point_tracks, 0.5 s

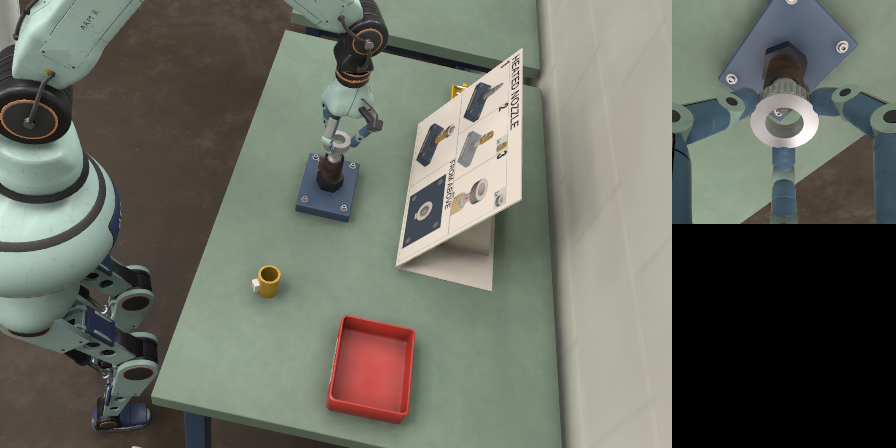R 6 -161 1246, -15 61 78, -99 -9 -12, 40, tips 0 -28 146, 24 14 146, -24 14 146. Base. Camera 1018, 15 -61 -78
0: (348.1, 89.7, 1.153)
1: (353.4, 139.9, 1.250)
2: (322.4, 136.7, 1.243)
3: (0.000, -0.028, 0.146)
4: (0.024, 0.014, 0.146)
5: (-0.024, 0.014, 0.146)
base: (0.000, 0.000, 0.000)

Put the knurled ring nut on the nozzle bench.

0: (347.9, 87.6, 1.141)
1: (349.3, 138.1, 1.236)
2: (325.7, 135.6, 1.231)
3: (0.000, -0.012, 0.140)
4: (0.007, 0.002, 0.137)
5: (-0.008, 0.002, 0.138)
